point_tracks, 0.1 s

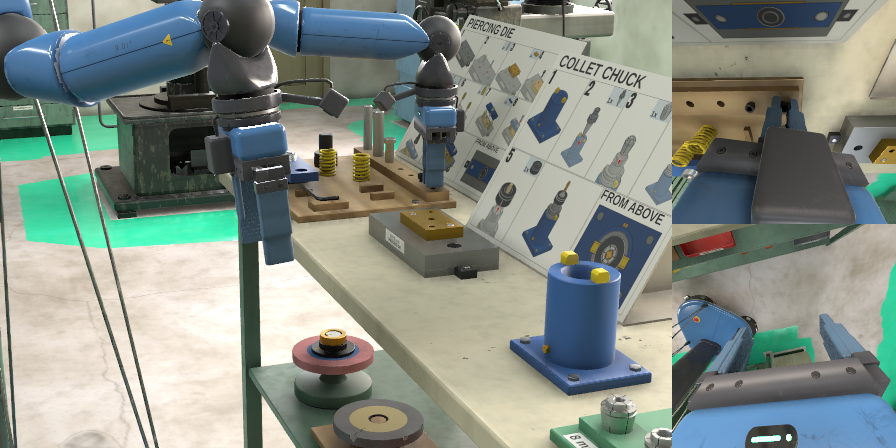R -72 17 1152, 11 97 23, 30 19 -93, 94. L 158 -75 1820, 0 96 29, 13 29 -95, 12. Base. Camera 489, 0 -96 -29
0: (249.4, 124.3, 1.124)
1: (251.8, 228.5, 1.206)
2: (278.8, 251.1, 1.099)
10: (434.1, 104.0, 1.784)
11: (434.2, 179.4, 1.805)
12: (430.0, 174.5, 1.835)
base: (0.000, 0.000, 0.000)

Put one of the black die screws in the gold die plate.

0: (249.3, 124.5, 1.124)
1: (251.8, 228.7, 1.205)
2: (278.8, 251.4, 1.099)
10: (434.3, 92.6, 1.778)
11: (433.7, 167.5, 1.803)
12: (431.1, 164.5, 1.822)
